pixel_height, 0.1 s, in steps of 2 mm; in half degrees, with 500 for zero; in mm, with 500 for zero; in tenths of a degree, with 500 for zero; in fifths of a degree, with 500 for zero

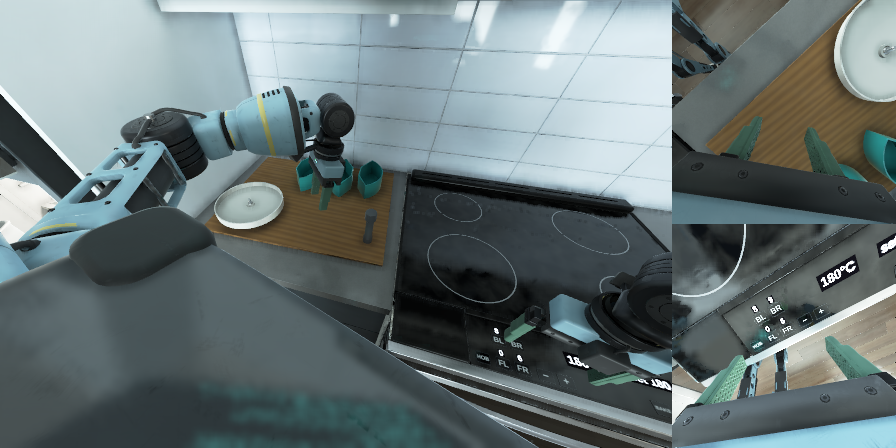R 364 423 113, 0 100 0, 85 0 -53, 110. L -45 371 471, -20 98 -6, -36 -1 93, 60. Base. Head 32 45. Camera 1438, 0 71 71, 100 0 0

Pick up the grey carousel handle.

R551353508 L339199533504477490500 B500500500 E499500
